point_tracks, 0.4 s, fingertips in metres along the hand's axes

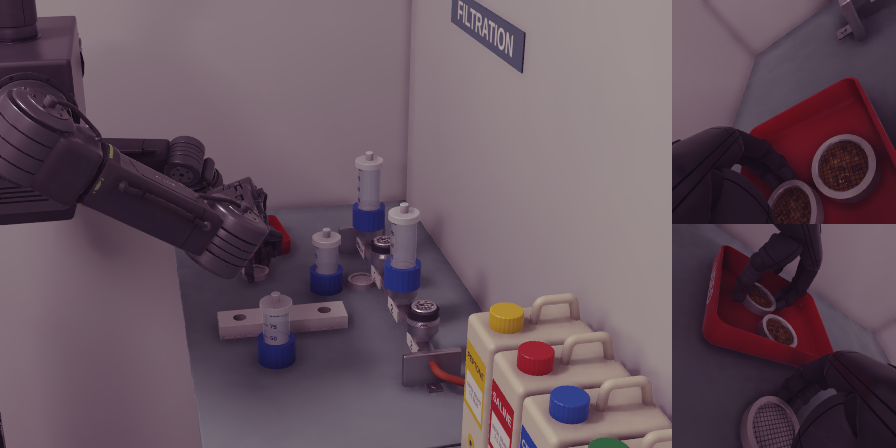R -145 84 1867, 0 91 41, 30 -39 87, 42, tips 13 13 104, 20 68 105, 6 68 105, -8 34 53, -17 33 48. L -193 22 1994, 1 91 41, -75 27 -60, 48, tips 13 -8 105, 21 -67 105, 5 -70 105, -8 -34 48, -18 -34 43. Base. Camera 846, 0 -91 -41
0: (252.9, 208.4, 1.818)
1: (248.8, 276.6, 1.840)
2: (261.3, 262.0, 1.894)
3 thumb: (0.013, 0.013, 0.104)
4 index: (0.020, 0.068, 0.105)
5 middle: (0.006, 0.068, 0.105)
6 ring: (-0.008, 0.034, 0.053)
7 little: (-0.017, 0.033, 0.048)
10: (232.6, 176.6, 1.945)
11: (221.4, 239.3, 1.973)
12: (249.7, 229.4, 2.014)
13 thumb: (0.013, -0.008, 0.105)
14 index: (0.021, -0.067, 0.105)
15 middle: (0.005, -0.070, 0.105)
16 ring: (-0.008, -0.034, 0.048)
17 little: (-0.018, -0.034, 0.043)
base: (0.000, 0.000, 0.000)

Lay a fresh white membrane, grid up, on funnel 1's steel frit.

0: (254.2, 200.4, 1.811)
1: (251.7, 267.1, 1.839)
2: (261.5, 256.1, 1.880)
3 thumb: (0.014, 0.034, 0.100)
4 index: (0.019, 0.056, 0.104)
5 middle: (0.004, 0.057, 0.103)
6 ring: (-0.008, 0.034, 0.050)
7 little: (-0.017, 0.033, 0.046)
10: (232.1, 161.3, 1.933)
11: (218.0, 225.4, 1.958)
12: (251.8, 214.1, 2.006)
13 thumb: (0.013, -0.002, 0.105)
14 index: (0.020, -0.075, 0.105)
15 middle: (0.005, -0.076, 0.105)
16 ring: (-0.008, -0.035, 0.052)
17 little: (-0.017, -0.033, 0.047)
